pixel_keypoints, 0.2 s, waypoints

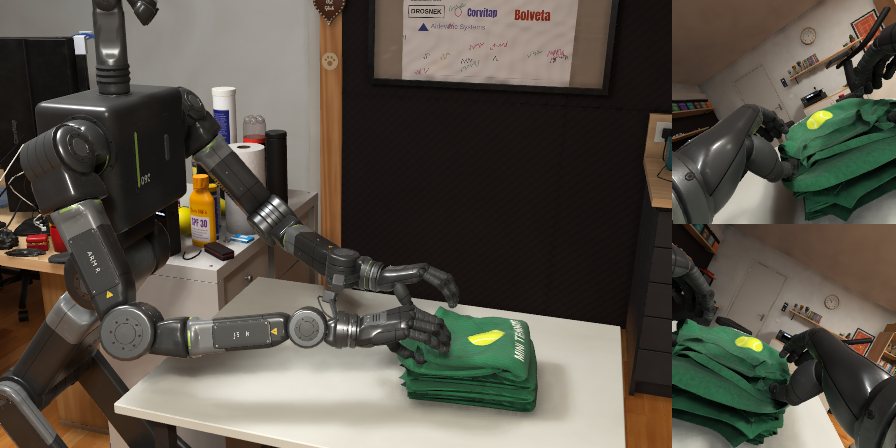R 167 220 1322, 76 60 26, 65 -66 -38, 44, tips 16 17 124, 21 77 125, 4 77 125, -13 78 122, -28 80 110. L 203 170 1469, 65 74 -16, -65 66 38, 44, tips 16 -18 124, 21 -77 125, 4 -77 125, -13 -78 121, -27 -80 110. Base. Camera 1531, 0 -95 -32

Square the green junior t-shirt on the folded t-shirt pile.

R546628499583703500610669499t499496500i500500500m500500500r500499500l500499500 L564561500592645501617614499t499504500i500500500m500501500r500501500l500500500 B500500500
